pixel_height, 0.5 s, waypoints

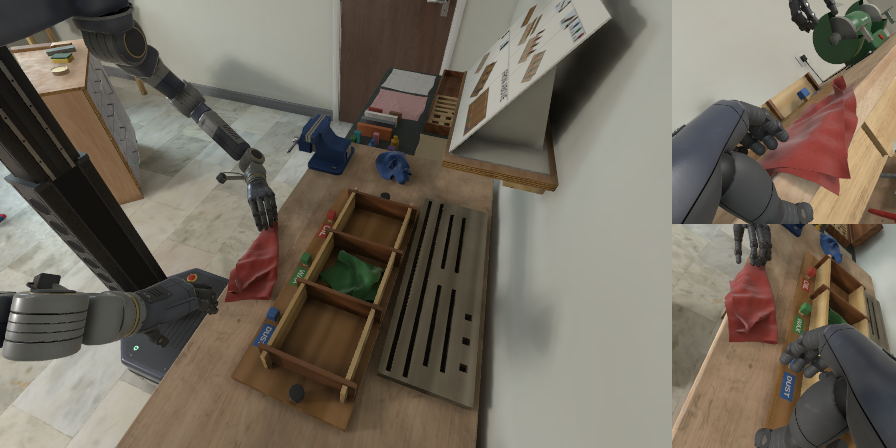R -268 551 270, 0 100 0, 51 0 86, 69, tips 15 5 124, 21 89 125, 4 89 125, -13 90 122, -27 88 109. L -210 718 650, 22 71 -67, -22 71 67, 65, tips 15 -7 125, 21 -87 125, 4 -87 125, -12 -87 122, -28 -90 109. Base. Camera 720, 1 74 68, 100 -1 0

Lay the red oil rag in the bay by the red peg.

R181320168500500500501t500500500i500500500m500499500r500499500l499504499 L263234000500501500502t500501500i500500500m500499500r500499500l500500500 B500500500
